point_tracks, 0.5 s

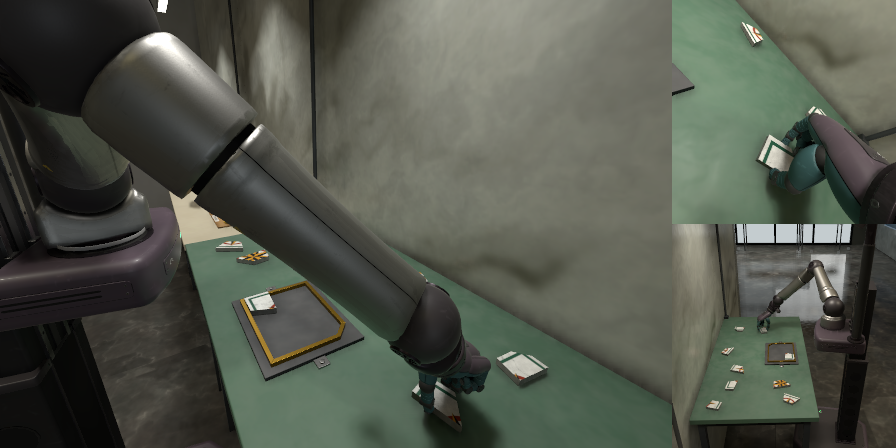R 157 258 468, 1 93 36, 71 -26 65, 24, tips 15 20 124, 15 74 125, 6 44 72, -10 40 64, -21 39 58. Base. Camera 425, 0 -94 -35
0: (447.6, 328.7, 0.425)
1: (430.2, 401.4, 0.454)
2: (444.5, 383.4, 0.483)
3: (0.015, 0.020, 0.124)
4: (0.015, 0.074, 0.125)
5: (0.006, 0.044, 0.072)
6: (-0.010, 0.040, 0.064)
7: (-0.021, 0.039, 0.058)
base: (0.000, 0.000, 0.000)

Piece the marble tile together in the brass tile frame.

0: (431.8, 303.1, 0.436)
1: (418.2, 372.7, 0.470)
2: (428.4, 362.3, 0.488)
3: (0.016, 0.040, 0.119)
4: (0.017, 0.054, 0.120)
5: (0.006, 0.044, 0.067)
6: (-0.010, 0.040, 0.059)
7: (-0.021, 0.039, 0.054)
